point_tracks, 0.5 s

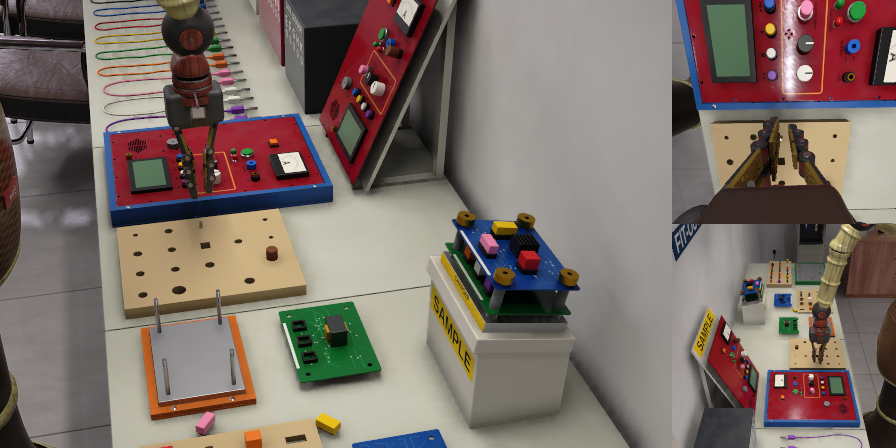R -234 -71 1659, -1 84 55, 96 -14 23, 13. Base. Camera 1744, 1 -84 -54
0: (194.2, 119.0, 1.594)
1: (189.5, 182.7, 1.656)
2: (208.7, 180.3, 1.663)
base: (0.000, 0.000, 0.000)

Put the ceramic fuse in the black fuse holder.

0: (193.2, 140.2, 1.582)
1: (188.4, 204.1, 1.642)
2: (207.6, 201.1, 1.651)
